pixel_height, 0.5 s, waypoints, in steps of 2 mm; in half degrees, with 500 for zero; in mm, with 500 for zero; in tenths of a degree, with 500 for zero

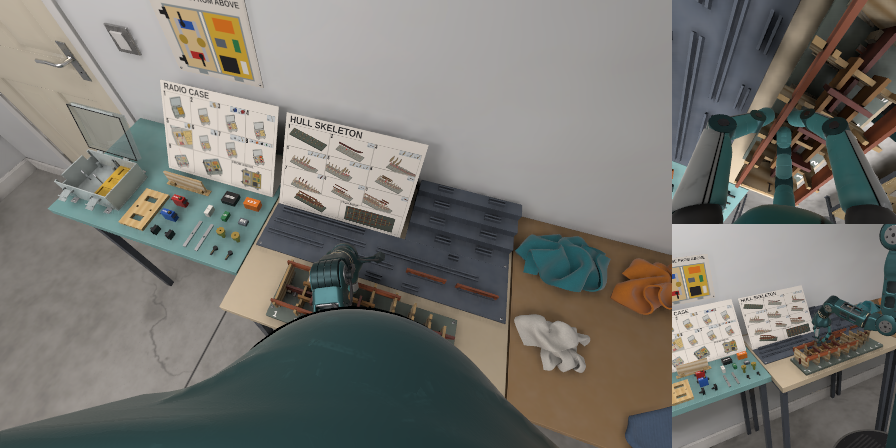R 17 783 313, 3 100 8, -32 8 -94, 17, tips 0 -22 153, 12 7 152, -12 7 152. Base. Camera 1665, 0 85 53, 100 0 0

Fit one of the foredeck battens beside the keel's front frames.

R368275457499533504508t500500500i506503500m494503500 B500500500
